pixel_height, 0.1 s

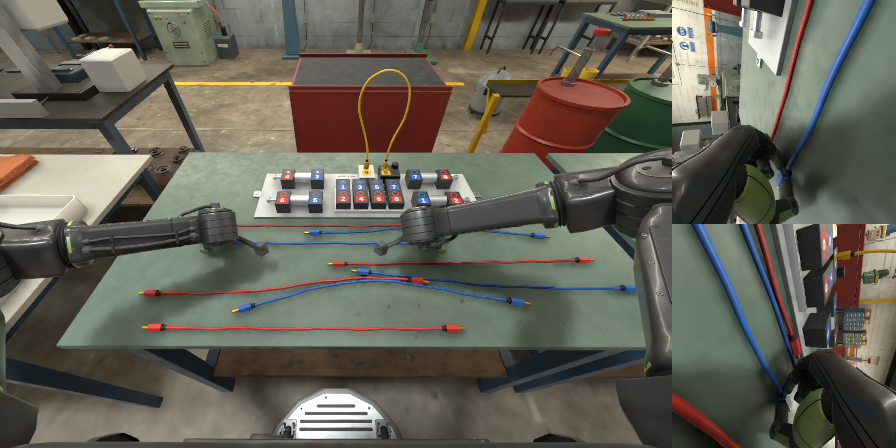R 275 525 393, 65 76 -8, 1 10 100, 5, tips 17 32 107, 18 61 108, 6 43 74, -10 40 66, -21 39 60. L -338 525 393, -65 76 -8, 1 -9 -100, 4, tips 17 -32 107, 18 -60 108, 6 -43 74, -10 -41 66, -21 -39 60. Base. Head 0 49. Camera 527, 0 75 66, 100 0 0

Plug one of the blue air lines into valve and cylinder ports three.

R439243000499500500499t500502498i500497498m500500500r500500499l500500500 L206243000499500500496t500495496i501506496m500500499r500500499l500500498 B500500500
